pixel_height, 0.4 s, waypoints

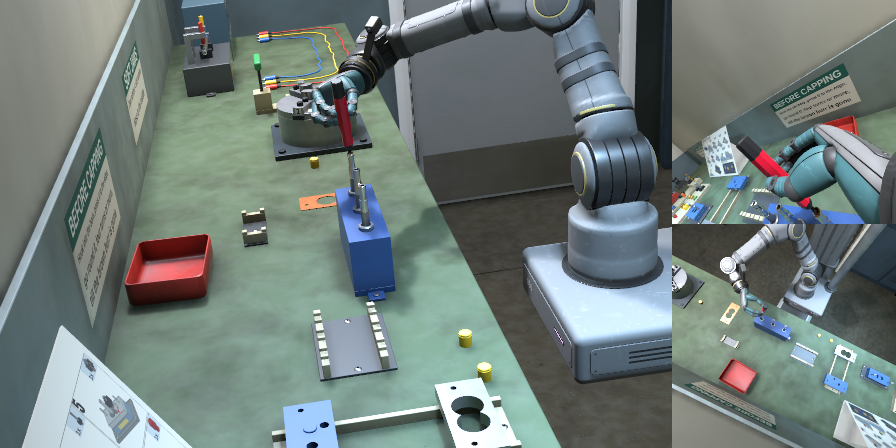R -44 453 1353, 19 20 -96, -98 13 -17, 13, tips 13 25 105, 18 50 106, 3 51 105. Base. Camera 685, -5 42 90, 99 11 0

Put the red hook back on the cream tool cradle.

R339109236495510504487t502518494i499487495m500495498 B500500500
